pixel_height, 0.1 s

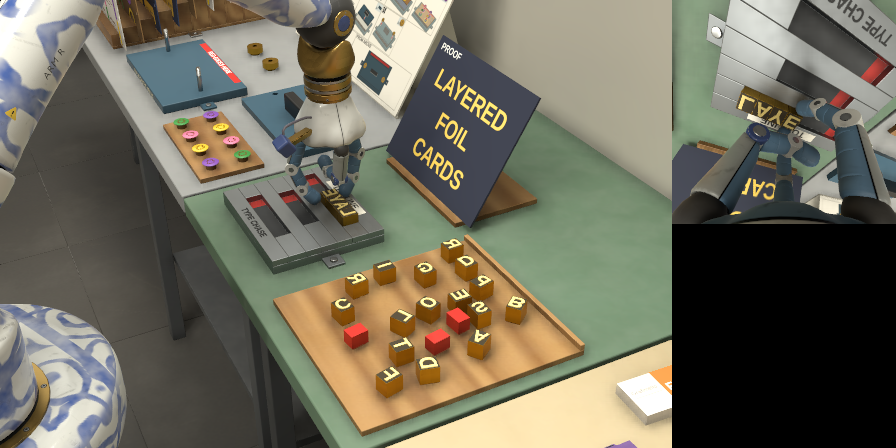R -32 660 1087, 0 100 0, -37 0 93, 36, tips 0 29 102, 21 12 146, -21 12 146. Base. Camera 689, -2 54 84, 100 4 0

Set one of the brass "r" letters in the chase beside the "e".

R333187041500500500499i501500500m500500500 B500500500
